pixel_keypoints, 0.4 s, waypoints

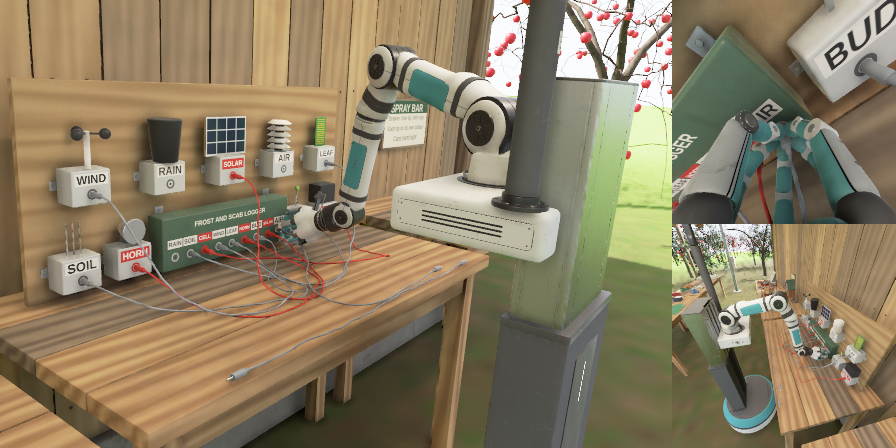R -157 23 1726, -76 20 61, 20 98 -7, 6, tips 0 -11 140, 11 -2 145, 7 9 142, -7 9 142, -10 -2 145. Base. Camera 514, 6 -97 -25

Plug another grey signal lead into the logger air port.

R476498500445506500447515500t500511493i473508480m487483485r514483485l525507480 B500500500
